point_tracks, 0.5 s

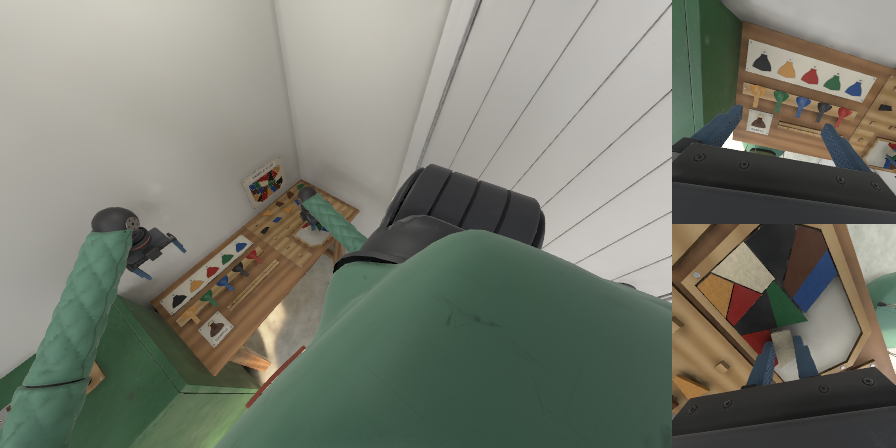R -123 9 1129, 0 61 79, 55 67 -51, 27. L -563 127 740, 0 61 79, 56 -65 50, 110. Base. Camera 930, 0 -60 -80
0: (308.5, 209.1, 1.034)
1: (308.4, 221.6, 1.141)
2: (312.9, 227.8, 1.117)
10: (139.4, 241.7, 0.645)
11: (182.3, 247.4, 0.773)
12: (144.9, 276.5, 0.707)
base: (0.000, 0.000, 0.000)

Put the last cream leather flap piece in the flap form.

0: (308.7, 209.3, 1.036)
1: (308.8, 222.0, 1.143)
2: (313.1, 227.9, 1.120)
10: (139.5, 241.6, 0.645)
11: (182.4, 247.3, 0.773)
12: (145.0, 276.5, 0.707)
